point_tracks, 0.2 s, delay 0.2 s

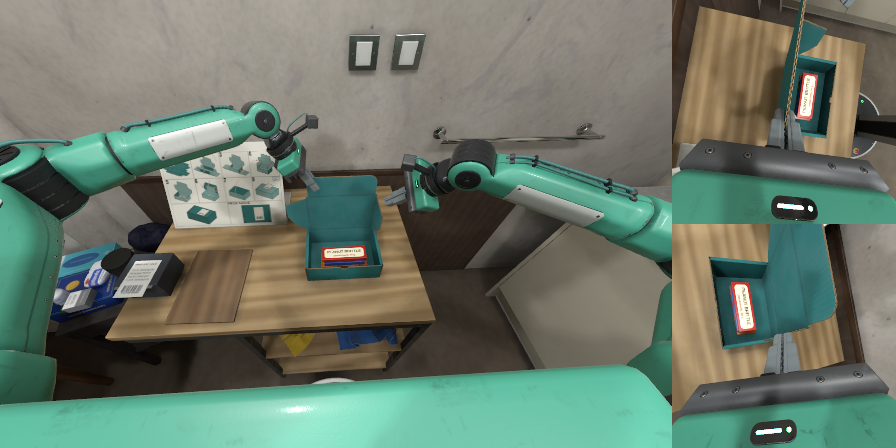R 141 -60 584, -51 23 83, -4 -97 24, 1. L -59 -105 615, 50 56 66, 5 74 -67, 2. Base. Camera 647, 0 -67 -74
0: (428.7, 182.5, 0.484)
1: (389.7, 203.8, 0.581)
2: (388.9, 196.1, 0.586)
10: (285.5, 150.8, 0.536)
11: (313.5, 187.3, 0.608)
12: (313.6, 182.3, 0.623)
base: (0.000, 0.000, 0.000)

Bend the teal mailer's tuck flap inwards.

0: (415.0, 133.7, 0.507)
1: (384.2, 181.0, 0.560)
2: (379.0, 164.7, 0.606)
10: (285.0, 150.8, 0.538)
11: (313.2, 186.9, 0.610)
12: (313.3, 182.4, 0.623)
base: (0.000, 0.000, -0.001)
